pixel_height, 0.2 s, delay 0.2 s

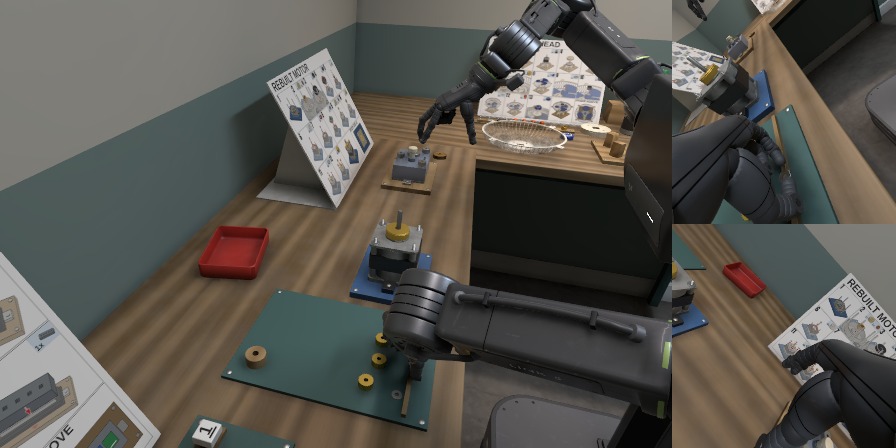R 231 309 862, 0 100 0, -100 0 10, 81, tips 13 -11 103, 20 88 105, 6 90 105, -8 34 56, -18 33 50. L 116 472 425, 0 100 0, -10 0 -99, 6, tips 14 -26 90, 15 -53 91, 5 -36 62, -8 -34 56, -18 -32 50. Base. Camera 482, 1 51 86, 100 -2 0

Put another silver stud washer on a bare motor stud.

R447138173i500501500m500500500r500500500l500500499 L413363010500500500494t500498500i500507501m500500500l500500499 B500500500
